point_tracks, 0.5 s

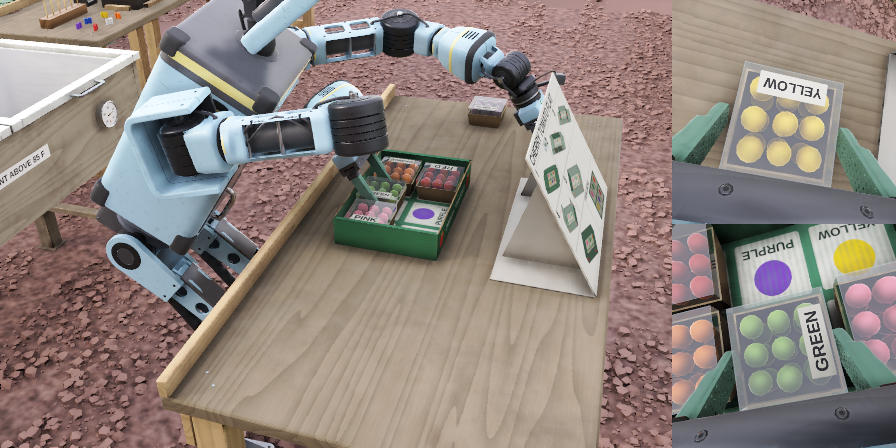R 94 -77 1598, 56 78 26, -35 51 -79, 88. L 528 -199 1769, 56 78 28, -32 51 -80, 100. Base. Camera 1636, -4 -85 -53
0: (347.2, 143.4, 1.566)
1: (384.9, 176.5, 1.640)
2: (370.2, 199.7, 1.555)
10: (528.3, 100.5, 1.736)
11: (550.3, 152.1, 1.721)
12: (554.2, 131.0, 1.817)
base: (0.000, 0.000, 0.000)

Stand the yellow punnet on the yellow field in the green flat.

0: (347.3, 143.7, 1.567)
1: (385.9, 175.4, 1.647)
2: (369.1, 201.8, 1.550)
10: (528.2, 100.4, 1.735)
11: (550.6, 150.6, 1.727)
12: (553.7, 132.1, 1.811)
